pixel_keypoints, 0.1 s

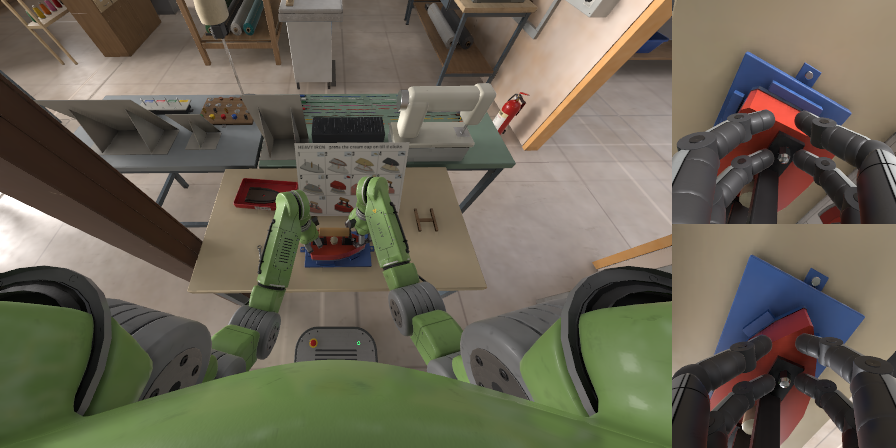R 77 49 821, -10 55 83, 48 76 -44, 18, tips 18 -17 146, 18 17 147, -18 16 147, -18 -16 146. L -88 65 811, 10 44 89, -49 -76 43, 15, tips 18 16 146, 18 -15 147, -18 -16 147, -18 16 146. Base. Head 0 60. Camera 827, 0 -50 -87

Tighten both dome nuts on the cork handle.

R524487507516513500521519510t500500500i500500500m500500500r500500500 L469508495472522498481533499t500500500i500500500m500499500r500501501 E500499
